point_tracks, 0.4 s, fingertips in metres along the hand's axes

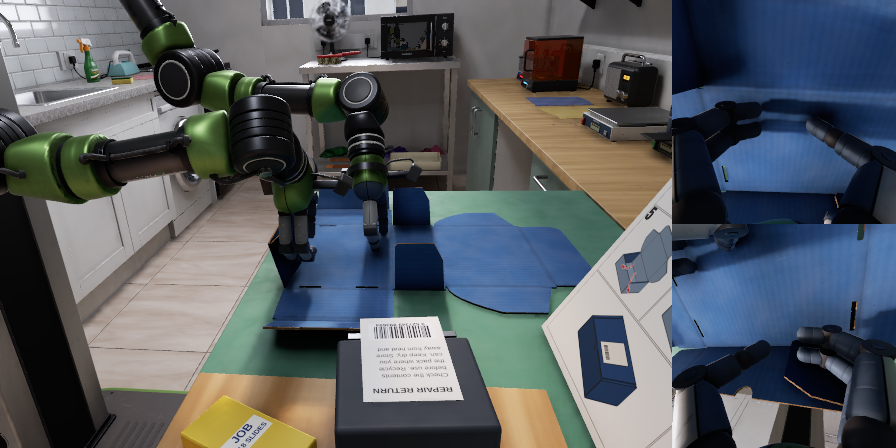R -43 34 749, 14 80 59, -15 60 -78, 25, tips 0 -22 129, 12 21 131, -12 20 131. L 69 31 820, 14 92 37, -13 39 -91, 44, tips 0 31 129, 12 -30 131, -12 -30 130. Base. Camera 351, -5 -92 -38
0: (292.0, 179.2, 0.679)
1: (309.9, 236.2, 0.767)
2: (304.1, 254.9, 0.731)
3 thumb: (0.000, -0.022, 0.129)
4 index: (0.012, 0.021, 0.131)
5 middle: (-0.012, 0.020, 0.131)
10: (367.4, 173.4, 0.775)
11: (374.6, 249.4, 0.791)
12: (376.5, 233.4, 0.849)
13 thumb: (0.000, 0.031, 0.129)
14 index: (0.012, -0.030, 0.131)
15 middle: (-0.012, -0.030, 0.130)
base: (0.000, 0.000, 0.000)

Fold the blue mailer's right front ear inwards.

0: (306.1, 184.3, 0.650)
1: (323.4, 242.9, 0.738)
2: (317.5, 262.6, 0.703)
5 middle: (-0.012, 0.019, 0.130)
10: (365.4, 182.0, 0.779)
11: (371.8, 258.4, 0.794)
12: (374.3, 238.6, 0.860)
13 thumb: (0.000, 0.041, 0.134)
15 middle: (-0.012, -0.029, 0.131)
